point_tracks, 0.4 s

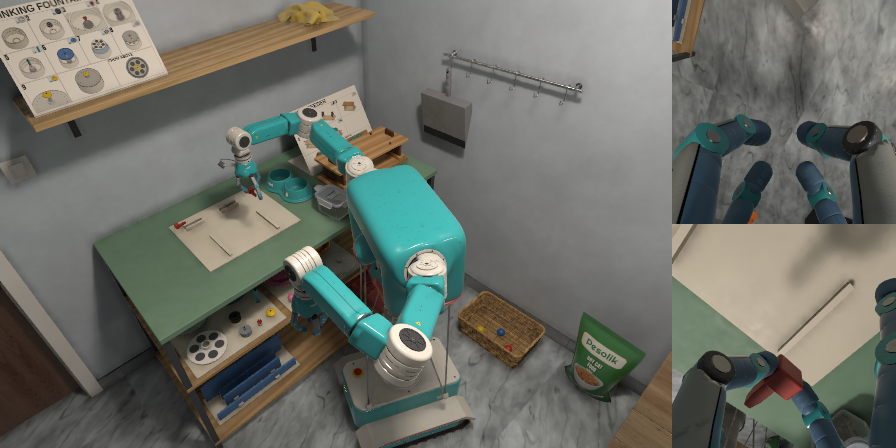R -324 -133 1717, 6 77 64, 78 -44 45, 17, tips 0 -15 123, 79 0 121, 0 15 122, -75 0 122. L -60 256 1157, 7 77 64, 93 -28 23, 29, tips 0 21 123, 21 0 123, 0 -21 123, -21 0 123. Base. Camera 1167, -7 -77 -64
0: (243.0, 160.7, 1.640)
1: (244.9, 189.8, 1.709)
2: (253.3, 185.9, 1.725)
3: (0.000, -0.015, 0.123)
4: (0.079, 0.000, 0.121)
5: (0.000, 0.015, 0.122)
6: (-0.075, 0.000, 0.122)
10: (306.5, 292.3, 1.080)
11: (320.5, 320.8, 1.162)
12: (302.5, 327.0, 1.151)
13: (0.000, 0.021, 0.123)
14: (0.021, 0.000, 0.123)
15: (0.000, -0.021, 0.123)
16: (-0.021, 0.000, 0.123)
base: (0.000, 0.000, 0.000)

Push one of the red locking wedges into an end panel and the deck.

0: (244.1, 159.6, 1.624)
1: (247.9, 188.3, 1.696)
2: (252.9, 185.9, 1.705)
3: (0.000, -0.004, 0.117)
4: (0.078, 0.000, 0.121)
5: (0.000, 0.000, 0.114)
6: (-0.076, 0.000, 0.121)
10: (306.4, 292.5, 1.080)
11: (320.5, 320.9, 1.163)
12: (302.4, 327.2, 1.151)
14: (0.022, 0.000, 0.123)
16: (-0.022, 0.000, 0.123)
